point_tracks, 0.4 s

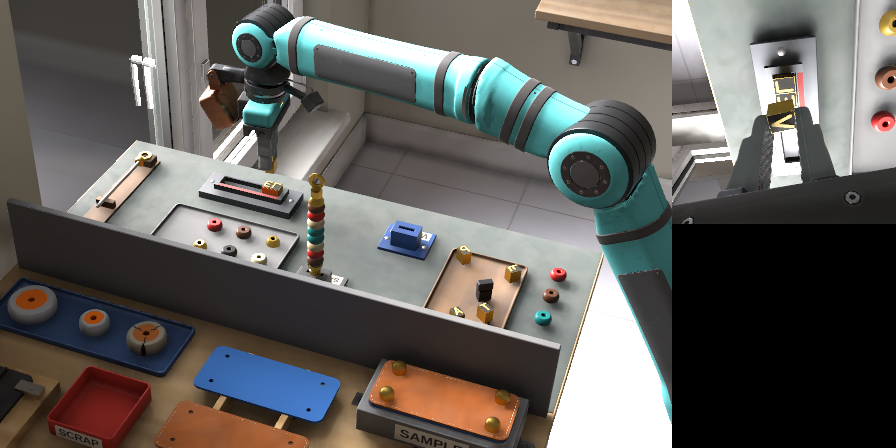R -113 -110 1857, -2 80 60, -25 58 -78, 19. Base. Camera 1127, 3 -80 -60
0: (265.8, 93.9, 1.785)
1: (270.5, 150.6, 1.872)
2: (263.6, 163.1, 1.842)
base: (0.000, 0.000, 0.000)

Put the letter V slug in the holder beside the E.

0: (252.5, 106.5, 1.806)
1: (257.5, 163.4, 1.890)
2: (249.9, 173.0, 1.867)
